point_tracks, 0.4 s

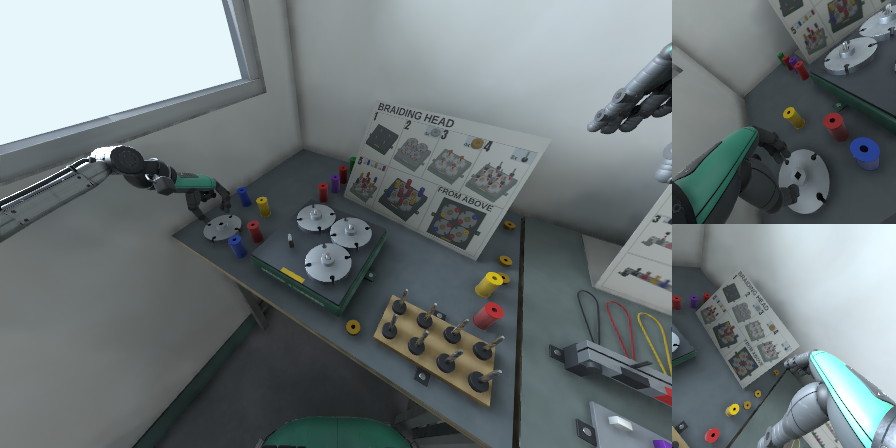R 325 -89 245, 1 71 71, 27 -68 68, 96, tips 15 -12 123, 21 106 124, 4 106 125, -13 107 122, -28 104 102. L -321 -30 596, 0 71 70, -57 58 -59, 38, tips 15 -21 124, 24 -73 125, 6 -73 125, -10 -40 66, -21 -39 59. Base. Head 1 36. Camera 469, 0 -71 -71
0: (787.8, -20.6, 0.160)
1: (672.3, 168.9, 0.205)
2: (603.2, 121.7, 0.284)
3: (0.015, -0.012, 0.123)
4: (0.021, 0.106, 0.124)
5: (0.004, 0.106, 0.125)
6: (-0.013, 0.107, 0.122)
7: (-0.028, 0.104, 0.102)
10: (194.1, 172.6, 0.512)
11: (204.4, 218.0, 0.579)
12: (223.5, 206.1, 0.613)
13: (0.015, -0.021, 0.124)
14: (0.024, -0.073, 0.125)
15: (0.006, -0.073, 0.125)
16: (-0.010, -0.040, 0.066)
17: (-0.021, -0.039, 0.059)
base: (0.000, 0.000, 0.000)
head: (0.017, 0.628)

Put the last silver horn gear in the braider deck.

0: (787.8, -20.9, 0.160)
1: (672.3, 168.7, 0.205)
2: (603.2, 121.6, 0.284)
10: (196.0, 175.2, 0.519)
11: (205.9, 219.8, 0.586)
12: (224.8, 207.8, 0.620)
15: (0.006, -0.074, 0.125)
head: (0.020, 0.629)
